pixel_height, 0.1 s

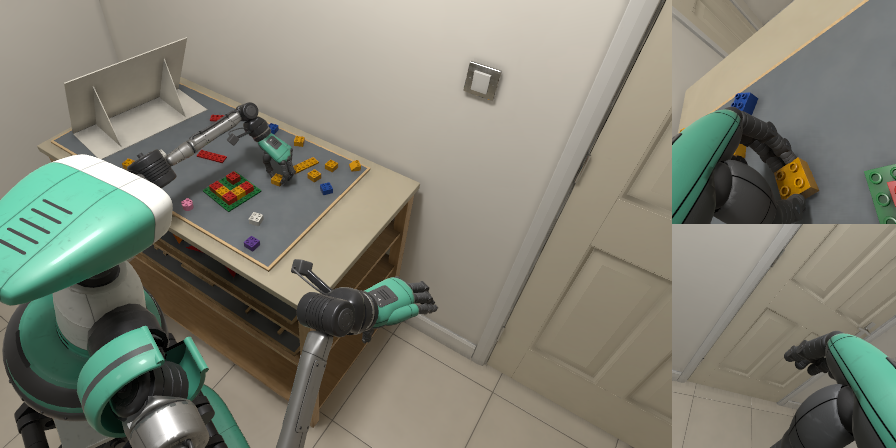R 113 741 482, 22 96 16, 78 -27 56, 96, tips 15 -12 123, 21 106 124, 4 106 125, -13 107 122, -28 104 102. L -159 1039 1180, 0 100 0, -89 0 46, 26, tips 15 -26 124, 23 -66 125, 6 -67 125, -10 -40 62, -21 -40 57. Base. Camera 1071, 1 73 69, 100 -2 0

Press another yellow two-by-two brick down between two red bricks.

R392315330 L277174039500500500485t502477492i499513496m500511496r500500497l500500498 B500500500
